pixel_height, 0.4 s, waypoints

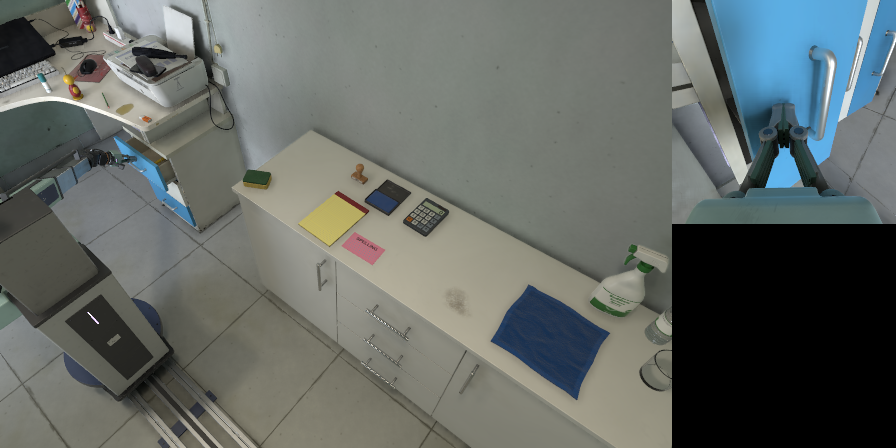R -1104 1530 1743, 52 58 63, -37 82 -44, 0. Base. Camera 1648, -1 77 64, 100 1 0

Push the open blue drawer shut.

R143152118500500500500 B500500500
